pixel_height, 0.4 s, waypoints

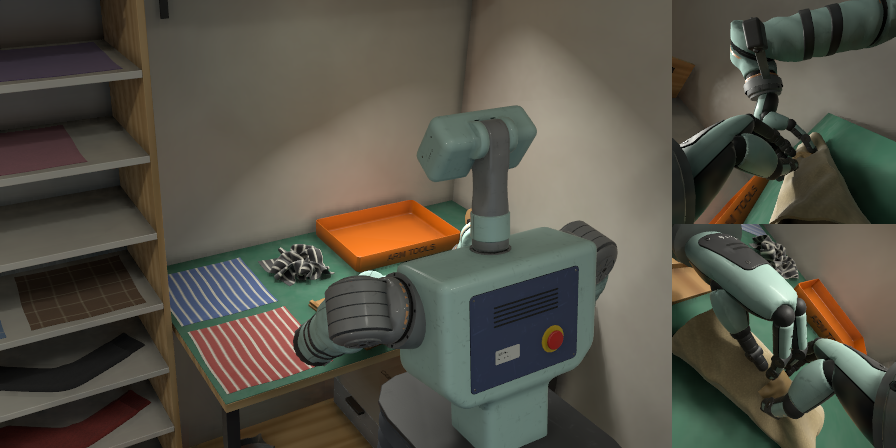R 289 980 1614, 4 100 -7, -54 8 84, 43, tips 12 12 104, 17 67 105, 3 66 105. L 267 963 1593, 58 72 38, -59 70 -40, 2, tips 12 -32 104, 18 -46 105, 3 -47 105. Base. Camera 1013, 1 44 90, 100 -2 0

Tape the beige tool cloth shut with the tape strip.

R443294030503500502501t500499500i500499500 L435292049500500500504t500504501i500500500m500500500 B500500500
